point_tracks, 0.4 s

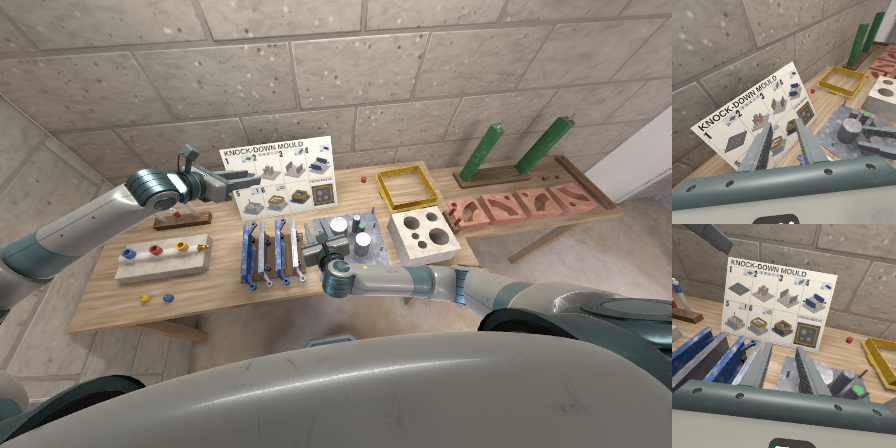R -71 5 745, -30 -48 82, 95 -26 19, 43. L -262 -142 683, 43 -28 86, 85 43 -29, 42. Base. Head -9 57. Camera 1618, 0 -54 -84
0: (322.7, 244.9, 0.646)
1: (304.3, 227.1, 0.739)
2: (322.7, 222.1, 0.751)
10: (213.8, 181.4, 0.580)
11: (256.7, 180.4, 0.674)
12: (241.5, 172.7, 0.692)
base: (0.000, 0.000, 0.000)
head: (-0.152, 0.998)

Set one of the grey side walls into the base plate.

0: (288.6, 259.0, 0.638)
1: (281.2, 241.6, 0.745)
2: (300.2, 238.9, 0.751)
10: (213.4, 181.6, 0.581)
11: (256.4, 180.6, 0.675)
12: (241.2, 172.9, 0.693)
head: (-0.150, 0.997)
